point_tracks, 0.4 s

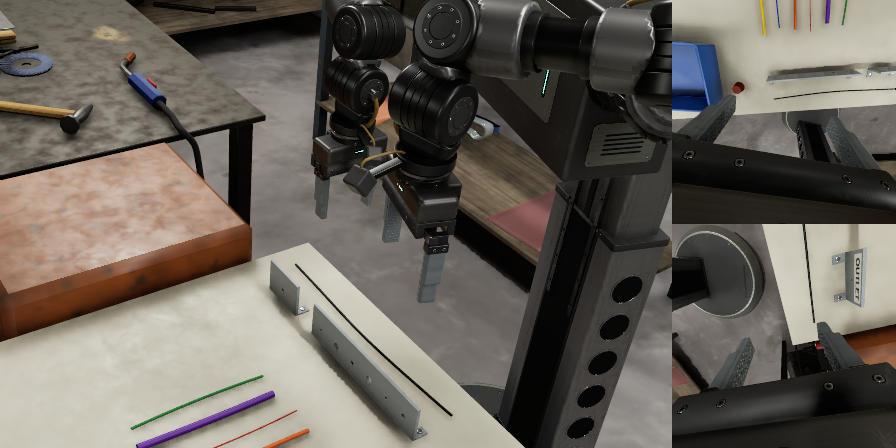R 14 -33 1402, -8 83 55, -83 25 -50, 77. L 86 44 1048, -8 83 56, -29 -56 78, 110. Camera 1747, 8 -83 -56
0: (350.2, 135.7, 1.336)
1: (368.1, 194.9, 1.426)
2: (318.0, 209.5, 1.378)
10: (421.0, 173.9, 0.981)
11: (389.1, 229.5, 1.099)
12: (427.6, 293.7, 0.997)

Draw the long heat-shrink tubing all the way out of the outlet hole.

0: (352.0, 134.4, 1.335)
1: (370.2, 193.4, 1.426)
2: (320.1, 208.3, 1.378)
10: (420.6, 173.7, 0.981)
11: (388.8, 229.4, 1.099)
12: (427.3, 293.5, 0.997)
